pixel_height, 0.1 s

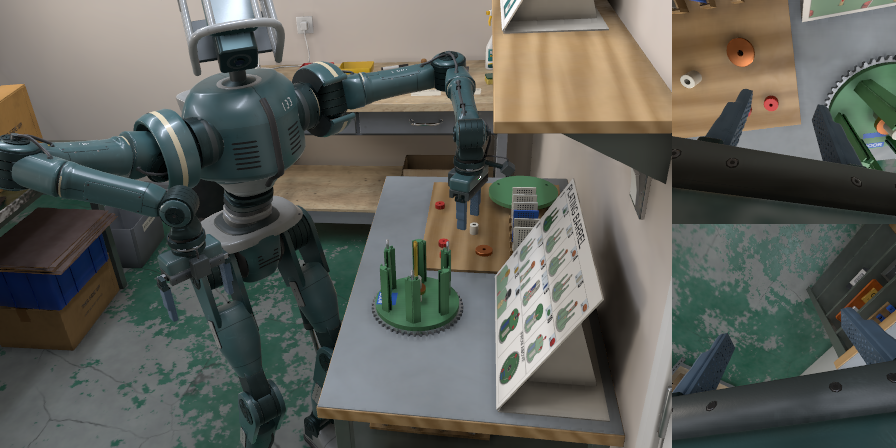R -324 735 1012, 0 100 0, 79 0 62, 110. L 243 762 1304, 0 100 0, -55 0 -83, 63. Base. Camera 905, -4 50 86, 100 8 0

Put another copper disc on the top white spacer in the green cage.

R200299170 L476222109500499500500
